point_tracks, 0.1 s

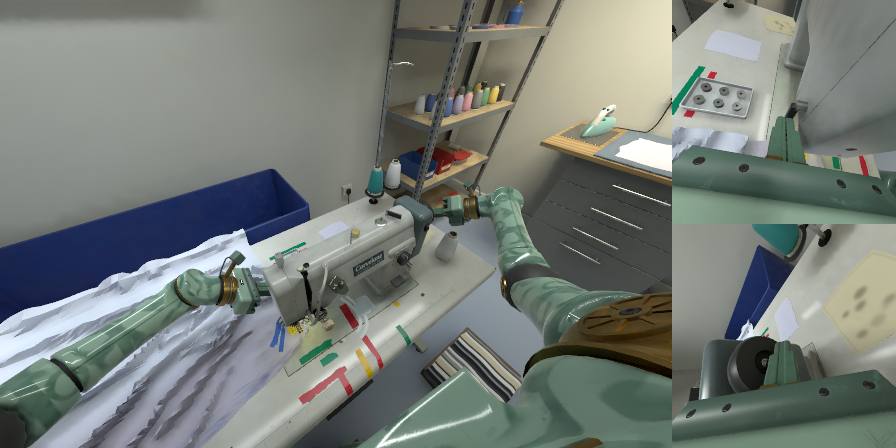R 286 -30 758, -77 11 63, 63 32 71, 0. L -159 176 632, 72 17 67, 51 54 -67, 0. Base. Head -28 42. Camera 673, 0 -74 -67
0: (464.3, 208.0, 0.683)
1: (422.0, 212.6, 0.751)
2: (424.2, 214.8, 0.765)
10: (231.4, 289.0, 0.551)
11: (277.8, 290.7, 0.625)
12: (275.3, 285.4, 0.639)
base: (0.000, 0.000, 0.000)
head: (-0.487, 0.732)

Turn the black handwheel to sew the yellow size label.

0: (466.2, 195.1, 0.656)
1: (422.0, 201.5, 0.724)
2: (424.3, 203.9, 0.738)
10: (230.4, 289.5, 0.550)
11: (277.3, 291.7, 0.623)
12: (274.2, 285.0, 0.640)
